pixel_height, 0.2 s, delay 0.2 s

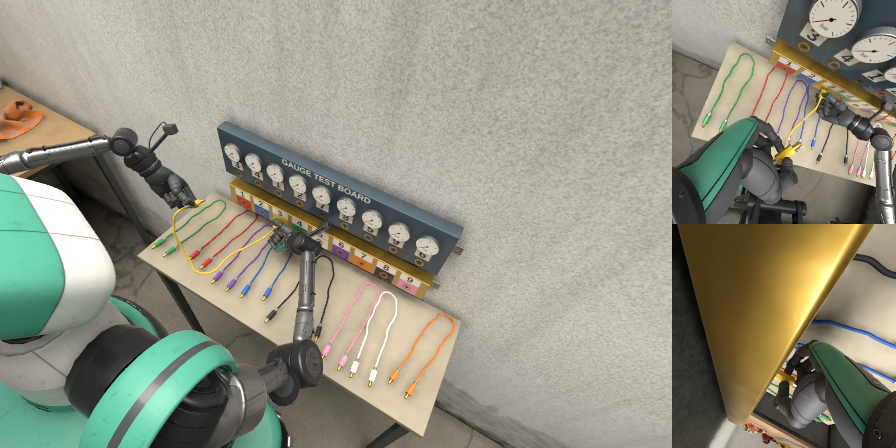R -133 874 703, -69 0 72, 4 100 4, 0, tips 18 38 104, 18 61 106, 6 45 62, -10 44 55, -22 42 51. L -318 700 599, 63 47 -62, 1 -80 -60, 2, tips 22 -36 106, 18 -60 107, 6 -46 63, -10 -43 55, -22 -42 50. Base. Camera 967, 7 77 63, 100 -8 0

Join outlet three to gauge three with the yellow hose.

R275219098500500500499t504527479i507471478m500500500r500500500l500501499 L194208267500500500498t501485493i503514492m500500500r500500500l501500500 B500500500
